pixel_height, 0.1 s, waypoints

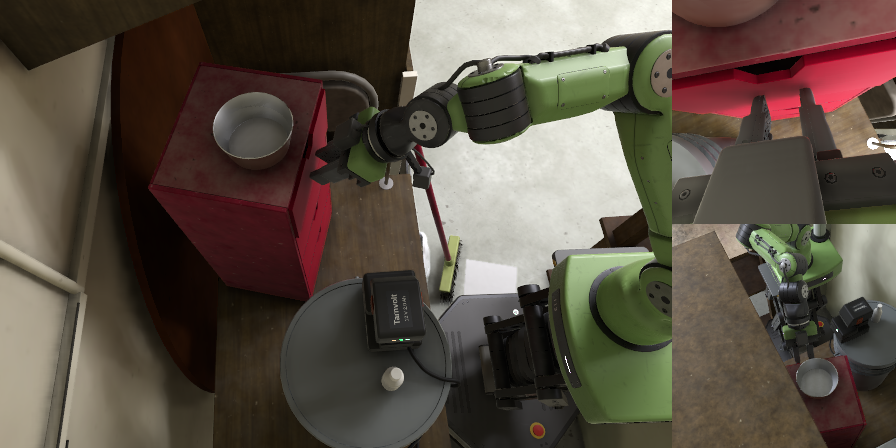R -35 646 385, -65 75 13, 20 0 98, 30. Camera 1063, -2 91 40, 100 2 0

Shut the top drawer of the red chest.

R319164417500500501500
